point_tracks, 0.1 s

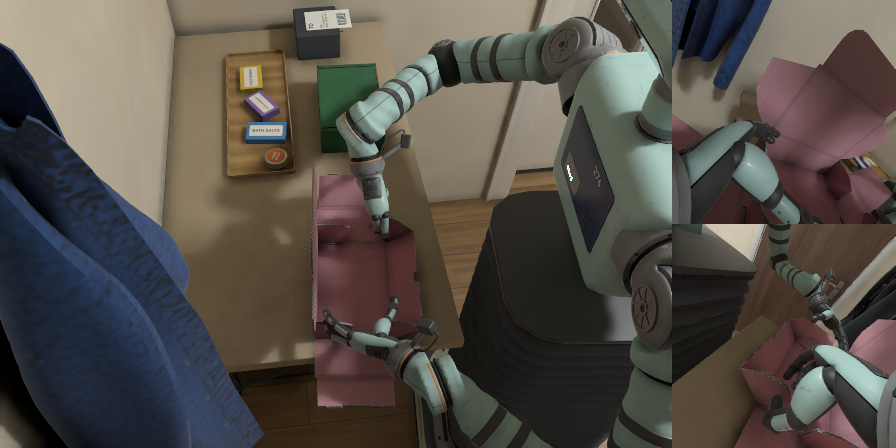R 95 3 1189, 21 58 79, 0 80 -59, 15, tips 14 20 90, 14 59 92, 6 36 62. L 42 142 1055, -11 -64 76, 97 -23 -6, 81, tips 12 20 98, 18 -99 99, 4 -98 100. Base. Camera 1881, -1 -59 -80
0: (373.7, 185.5, 1.095)
1: (383.5, 217.3, 1.199)
2: (384.4, 231.7, 1.179)
3: (0.014, 0.020, 0.090)
4: (0.014, 0.059, 0.092)
5: (0.006, 0.036, 0.062)
10: (370.2, 362.4, 0.965)
11: (388.1, 298.9, 1.053)
12: (331.1, 312.0, 1.058)
13: (0.012, 0.020, 0.098)
14: (0.018, -0.099, 0.099)
15: (0.004, -0.098, 0.100)
base: (0.000, 0.000, 0.000)

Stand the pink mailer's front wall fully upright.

0: (373.1, 185.8, 1.095)
1: (382.9, 218.2, 1.199)
2: (383.8, 231.3, 1.180)
3: (0.014, 0.021, 0.090)
4: (0.014, 0.054, 0.092)
10: (368.7, 364.7, 0.970)
11: (387.1, 300.6, 1.056)
12: (330.8, 314.7, 1.065)
13: (0.013, 0.020, 0.098)
15: (-0.012, -0.101, 0.098)
